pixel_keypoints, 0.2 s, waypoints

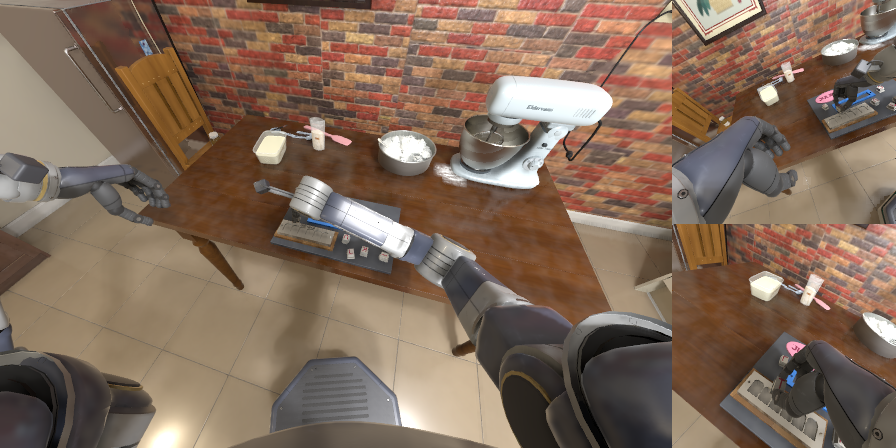R -117 -27 659, -32 56 76, 9 -78 61, 7, tips 15 31 124, 16 62 125, 7 45 63, -10 42 56, -22 42 51. L -367 -27 452, 26 61 75, -20 79 -58, 30, tips 15 -24 124, 21 -69 125, 4 -69 125, -12 -70 122, -28 -72 109. Base. Camera 602, 0 -61 -79

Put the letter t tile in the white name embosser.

R455459542449497548451491539t501513496i502488496m500500500r500501500l500500500 L256407502310494498328463505t500500500i500500499m500501500r500499500l500500500 B500500500
